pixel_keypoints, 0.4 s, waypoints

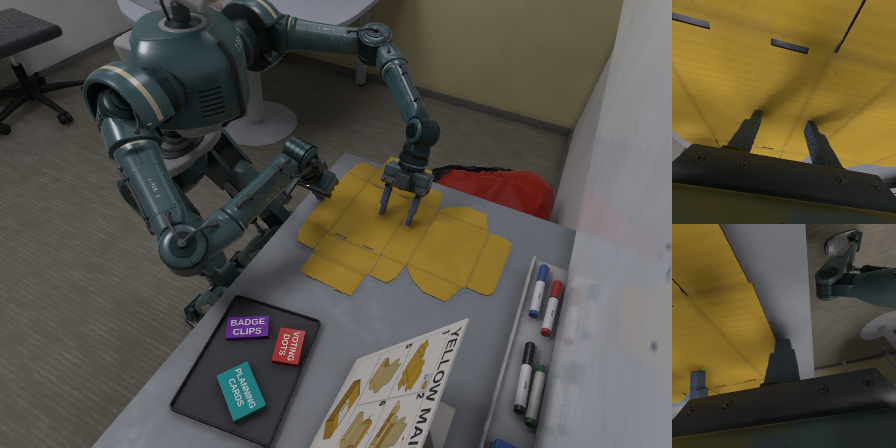R -38 -73 1116, 17 35 92, -87 -38 31, 0. L 146 -22 1083, -24 89 38, 87 37 -33, 59. Base. Camera 1531, 3 -69 -72

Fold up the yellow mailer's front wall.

R479414476494451478487446478 L571424512573502512541482514 B500500500
